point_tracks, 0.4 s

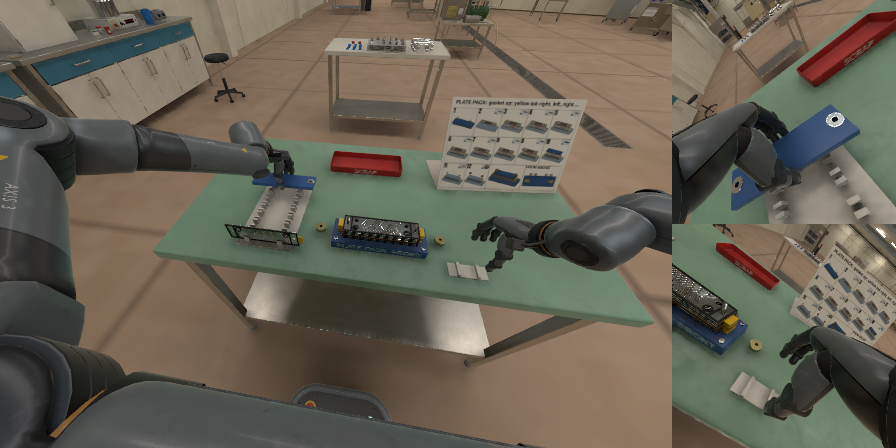R 357 63 536, -7 63 77, 13 -76 64, 68, tips 16 4 124, 27 89 125, 6 89 124, -16 89 121. L -171 -153 759, 7 67 74, -17 74 -65, 51, tips 16 -12 124, 27 -80 125, 6 -80 125, -16 -80 121. Base. Camera 542, 0 -66 -75
0: (519.8, 216.4, 0.443)
1: (490.1, 265.7, 0.507)
2: (479.2, 234.8, 0.564)
3: (0.016, 0.004, 0.124)
4: (0.027, 0.089, 0.125)
5: (0.006, 0.089, 0.124)
6: (-0.016, 0.089, 0.121)
10: (275.1, 145.0, 0.670)
11: (281.2, 184.3, 0.736)
12: (287.8, 171.5, 0.782)
13: (0.016, -0.012, 0.124)
14: (0.027, -0.080, 0.125)
15: (0.006, -0.080, 0.125)
16: (-0.016, -0.080, 0.121)
base: (0.000, 0.000, 0.000)

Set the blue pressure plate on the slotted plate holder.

0: (520.9, 216.8, 0.442)
1: (490.9, 266.0, 0.506)
2: (479.9, 235.0, 0.562)
10: (276.6, 153.6, 0.690)
11: (283.1, 189.6, 0.762)
12: (288.1, 179.3, 0.798)
13: (0.021, -0.051, 0.114)
14: (0.025, -0.058, 0.121)
15: (0.006, -0.067, 0.122)
16: (-0.016, -0.074, 0.120)
